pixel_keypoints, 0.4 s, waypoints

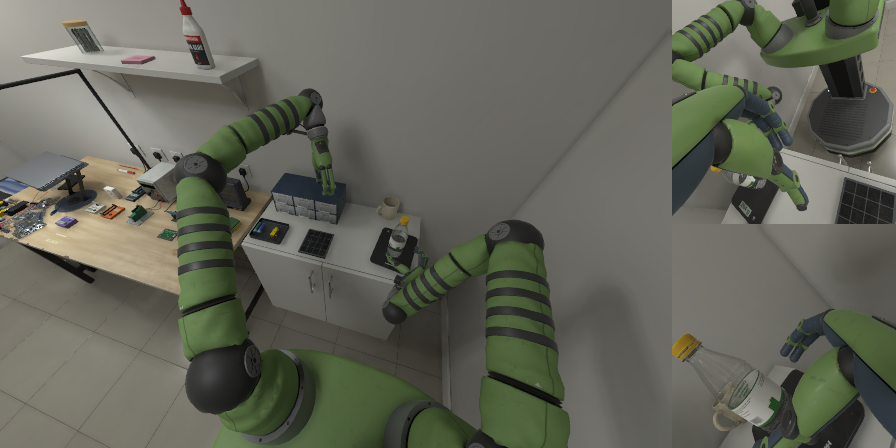R 261 113 880, -13 -59 80, 99 -15 5, 100, tips 15 -16 143, 23 99 143, 6 98 143. L -46 -130 764, 0 67 74, -43 -67 60, 55, tips 15 -6 146, 23 -76 144, 6 -77 144. Camera 842, 0 -67 -74

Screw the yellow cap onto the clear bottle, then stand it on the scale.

R586588418554553426589544428t500499500i500501500m500500500 L484394500480431504491452496t500501500i500500500m500499500
